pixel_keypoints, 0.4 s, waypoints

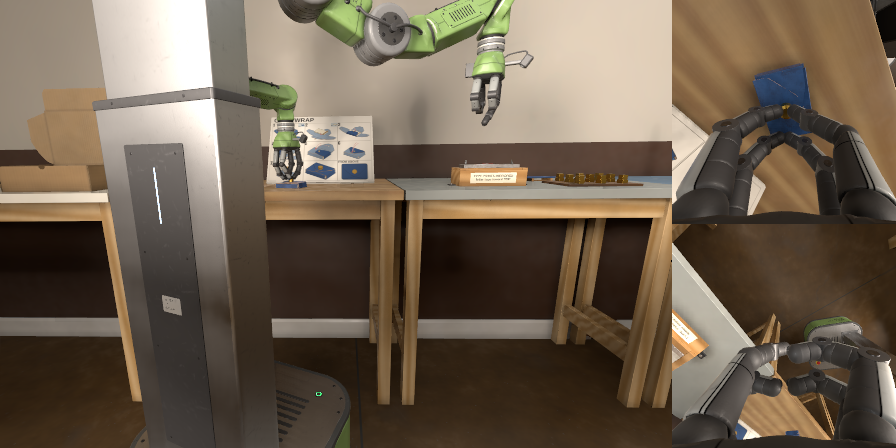R 370 -260 794, 1 98 21, -52 19 -83, 0, tips 1 0 147, 18 11 109, -18 11 109, -18 -11 108. L -167 -169 1120, 2 98 21, -61 18 -77, 4, tips 19 11 144, 18 -9 144, -18 -5 147, -18 7 146. Base. Camera 909, -1 -98 -21

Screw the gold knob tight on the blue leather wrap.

R651265501647344501646343501t500500500i500500500m500500500r500499500 L454377507453429515457429501t499499500i500503499m500509496r500491496 B500500500
